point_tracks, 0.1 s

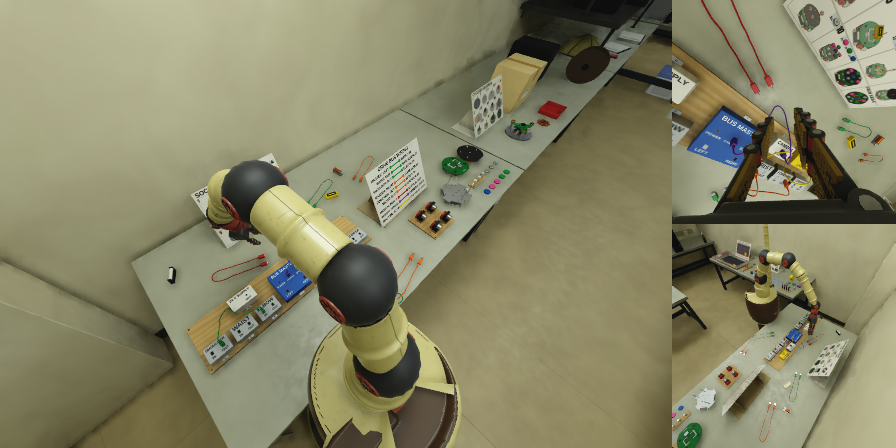R -321 53 1058, 12 31 94, -3 -95 32, 31. Base. Camera 1081, 0 -61 -80
0: (242.8, 227.3, 0.945)
1: (255.7, 242.1, 1.050)
2: (256.5, 230.0, 1.066)
base: (0.000, 0.000, 0.000)

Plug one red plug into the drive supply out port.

0: (231.3, 232.5, 0.974)
1: (249.4, 245.7, 1.076)
2: (248.4, 234.2, 1.094)
